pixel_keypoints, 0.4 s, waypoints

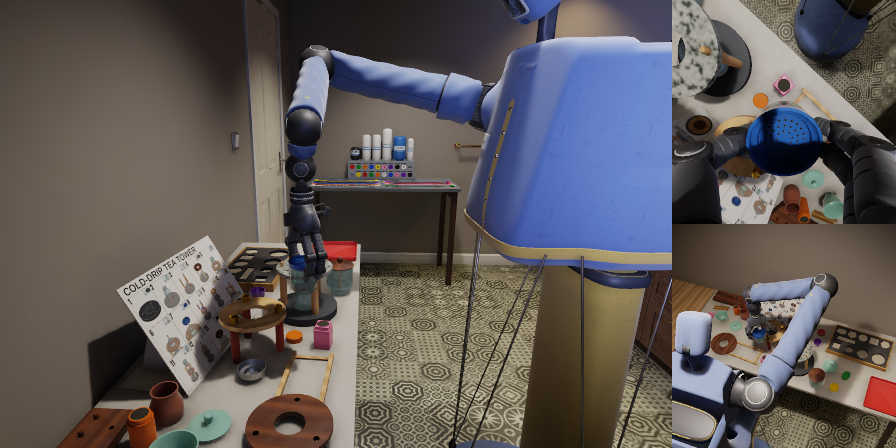R -85 115 1088, 1 96 28, 53 23 -81, 68, tips 0 -47 177, 15 45 178, -15 44 178. Base. Camera 661, -1 -96 -27

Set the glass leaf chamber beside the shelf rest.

R467567453461625451475643459t500519497i500484498m500486498 B500500500
